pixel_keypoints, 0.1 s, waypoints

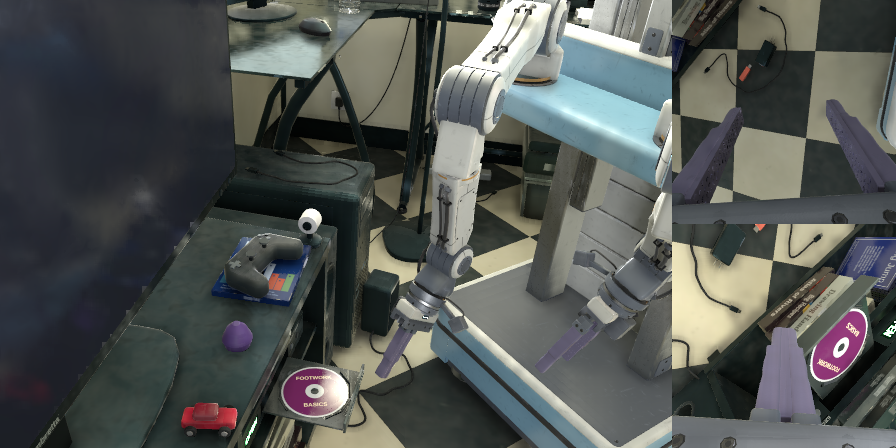R 87 268 1132, -47 87 15, -65 -23 -73, 0. L 360 219 1008, -46 73 51, 70 -5 71, 80. Camera 1167, 3 -85 -52

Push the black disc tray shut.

R570653480541735486532734484 L768626500
